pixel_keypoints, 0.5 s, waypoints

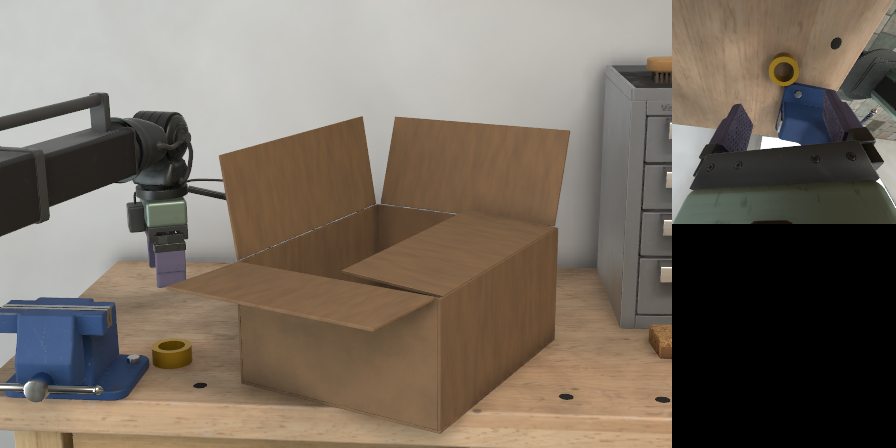R -234 60 1473, 2 97 25, 27 24 -93, 88. Camera 569, -2 -97 -26

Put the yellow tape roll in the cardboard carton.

R330536516
